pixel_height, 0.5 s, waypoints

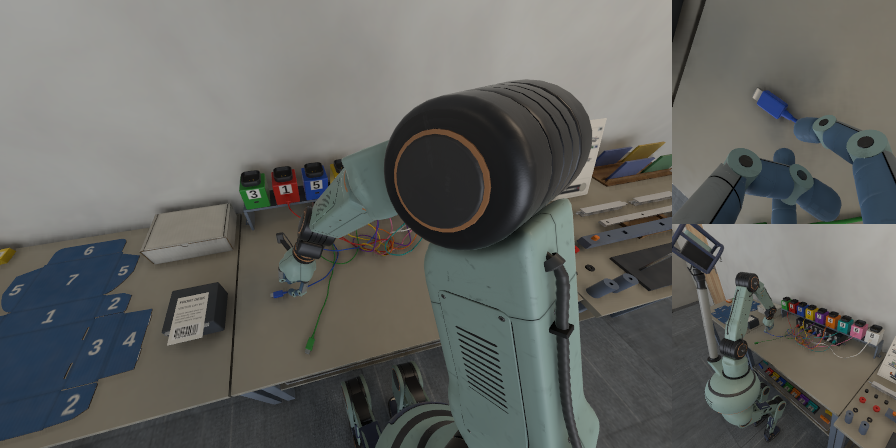R -137 594 291, -39 91 -9, 89 40 21, 26, tips 0 28 102, 15 9 147, -15 9 147. Base. Camera 644, 0 75 66, 100 0 0

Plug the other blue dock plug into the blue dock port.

R282291017499497500501t500500500i500500500m500500500
